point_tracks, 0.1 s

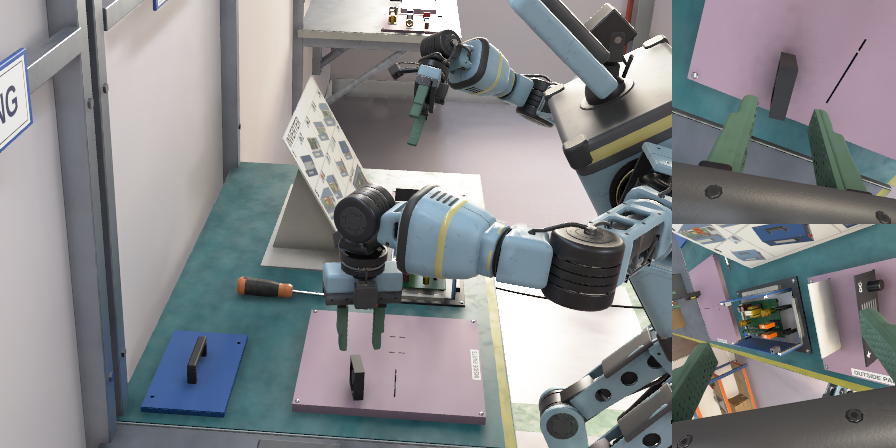R 167 -207 2153, -31 87 -37, 3 40 92, 110. L 36 174 1514, -3 91 41, 99 -2 12, 40. Base. Camera 877, 3 -91 -41
0: (428.9, 79.5, 2.198)
1: (414.6, 110.4, 2.094)
2: (412.1, 140.2, 2.213)
10: (361.7, 267.6, 1.465)
11: (378.4, 338.5, 1.518)
12: (338.9, 340.0, 1.511)
base: (0.000, 0.000, 0.000)

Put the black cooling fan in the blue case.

0: (428.9, 79.4, 2.198)
1: (414.6, 110.3, 2.094)
2: (412.1, 140.2, 2.213)
10: (360.1, 278.7, 1.474)
11: (376.5, 348.7, 1.527)
12: (337.3, 350.1, 1.520)
